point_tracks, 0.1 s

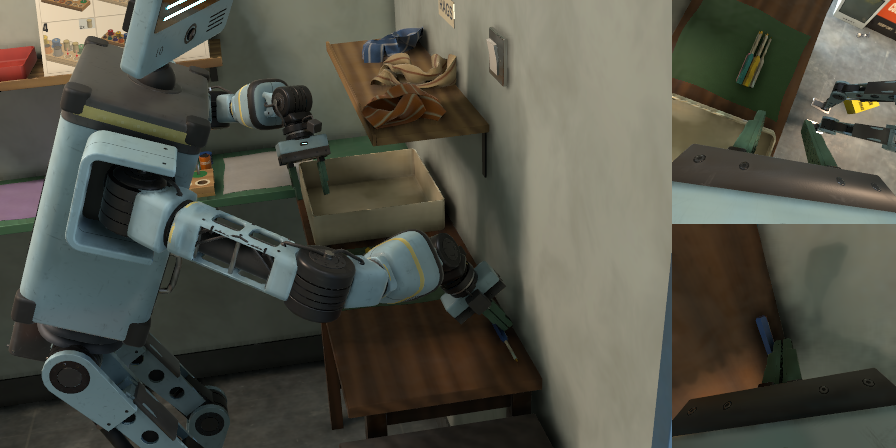R 319 186 1728, 67 61 41, 72 -66 -20, 1. L -53 -71 2018, 22 98 -3, -95 21 -23, 51. Base. Camera 994, -8 -89 -45
0: (463.9, 283.8, 1.679)
1: (498.6, 324.3, 1.730)
2: (506.9, 317.3, 1.726)
10: (299.6, 138.6, 2.022)
11: (296.0, 194.2, 2.010)
12: (326.6, 187.8, 2.027)
base: (0.000, 0.000, 0.000)

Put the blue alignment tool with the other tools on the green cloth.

0: (464.3, 285.7, 1.681)
1: (497.8, 327.0, 1.732)
2: (508.0, 318.5, 1.727)
base: (0.000, 0.000, 0.001)
